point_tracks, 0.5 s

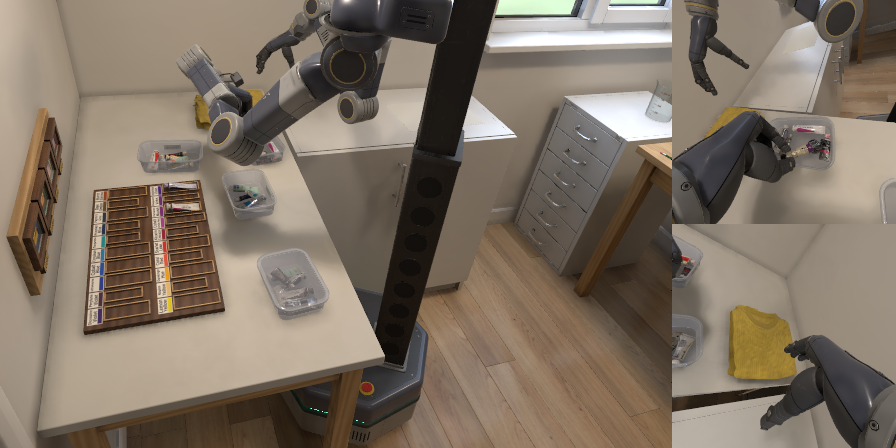R -181 -469 1596, -9 78 62, -97 -21 13, 96, tips 15 -12 123, 21 106 124, 4 106 125, -13 107 122, -28 104 102. L -254 -270 1427, 7 83 55, -51 50 -70, 1, tips 16 -34 125, 16 -57 126, 6 -44 67, -10 -42 60, -22 -40 54. Base. Camera 804, 9 -77 -63
0: (277.4, 33.2, 1.521)
1: (294.6, 75.4, 1.588)
2: (258.9, 68.8, 1.603)
3: (0.015, -0.012, 0.123)
4: (0.021, 0.106, 0.124)
5: (0.004, 0.106, 0.125)
6: (-0.013, 0.107, 0.122)
7: (-0.028, 0.104, 0.102)
10: (235.6, 83.4, 1.361)
11: (240.9, 127.2, 1.419)
12: (245.8, 124.4, 1.434)
13: (0.016, -0.034, 0.125)
14: (0.016, -0.057, 0.126)
15: (0.006, -0.044, 0.067)
16: (-0.010, -0.042, 0.060)
17: (-0.022, -0.040, 0.054)
base: (0.000, 0.000, 0.000)

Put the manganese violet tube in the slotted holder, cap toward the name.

0: (277.3, 33.2, 1.520)
1: (294.5, 75.4, 1.588)
2: (258.8, 68.8, 1.602)
10: (199.5, 102.5, 1.259)
11: (209.1, 147.4, 1.326)
12: (211.3, 143.5, 1.341)
13: (0.017, -0.044, 0.122)
14: (0.017, -0.048, 0.123)
15: (0.006, -0.044, 0.065)
16: (-0.010, -0.042, 0.058)
17: (-0.021, -0.041, 0.053)
